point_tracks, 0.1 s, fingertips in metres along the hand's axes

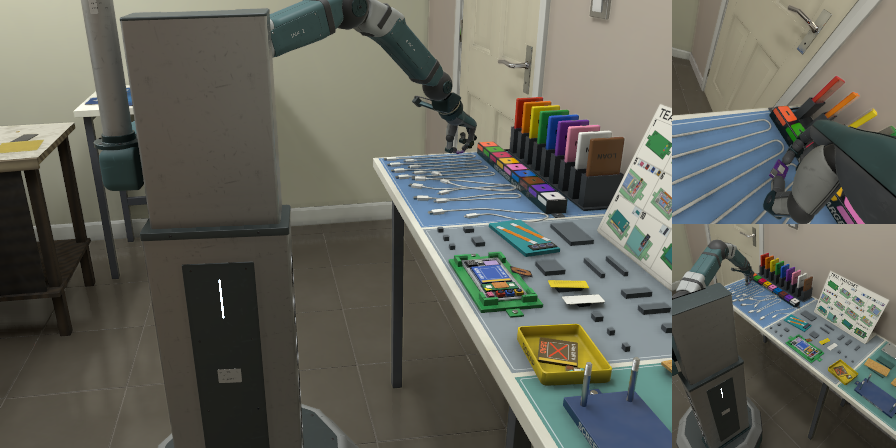R 345 -197 1826, 0 90 43, 84 -23 49, 12, tips 18 27 107, 18 63 108, 7 44 63. Base. Camera 573, -3 -92 -38
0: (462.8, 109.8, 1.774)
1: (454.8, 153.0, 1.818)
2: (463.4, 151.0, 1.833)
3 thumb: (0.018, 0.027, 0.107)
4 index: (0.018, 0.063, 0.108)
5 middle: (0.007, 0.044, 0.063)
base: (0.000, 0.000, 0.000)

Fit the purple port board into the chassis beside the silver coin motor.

0: (457.0, 110.3, 1.736)
1: (450.2, 153.9, 1.784)
2: (455.9, 152.6, 1.794)
3 thumb: (0.017, 0.030, 0.104)
4 index: (0.019, 0.055, 0.104)
